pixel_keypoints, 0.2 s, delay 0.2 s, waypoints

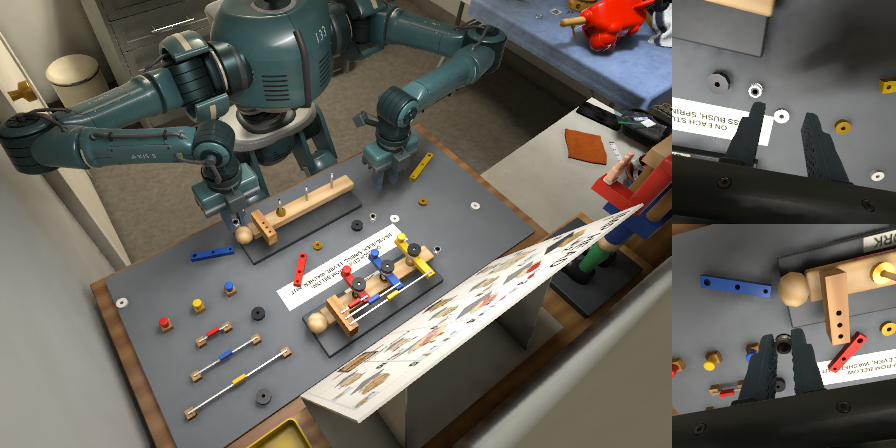R -202 -5 869, -2 60 80, 82 -45 36, 15. L 111 -95 977, -2 60 80, 82 -45 35, 35. Base. Camera 1699, 2 -59 -80

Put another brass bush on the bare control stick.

R424387525427455526436448519 L589389547589437542571452543 B499500500
